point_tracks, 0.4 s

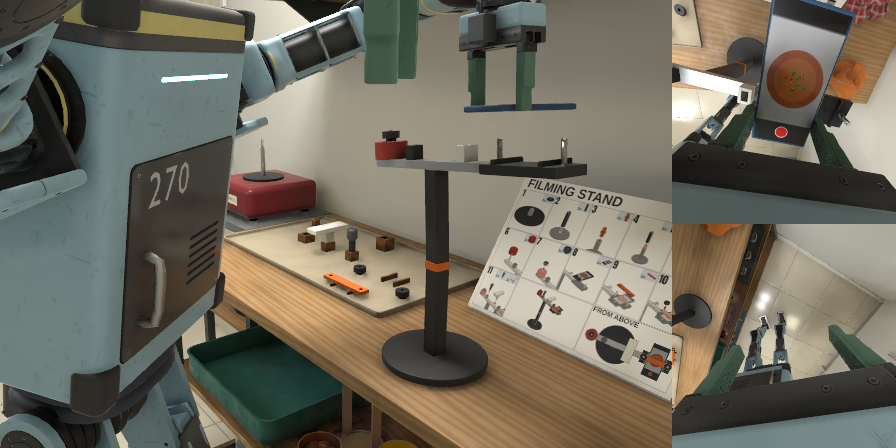R 42 -117 424, 0 96 27, -23 27 -94, 110. L 224 -166 790, 4 98 18, 52 14 -84, 71. Base. Camera 498, 0 -96 -27
0: (397.6, -120.6, 0.391)
1: (403.2, 62.8, 0.485)
2: (379.2, 64.0, 0.363)
10: (499.9, 9.6, 0.768)
11: (525.4, 100.4, 0.751)
12: (474.7, 103.1, 0.828)
base: (0.000, 0.000, 0.000)

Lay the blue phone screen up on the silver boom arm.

0: (396.8, -120.6, 0.391)
1: (402.9, 62.8, 0.485)
2: (378.7, 64.0, 0.363)
10: (507.2, 21.5, 0.708)
11: (532.9, 119.7, 0.694)
12: (483.7, 121.7, 0.763)
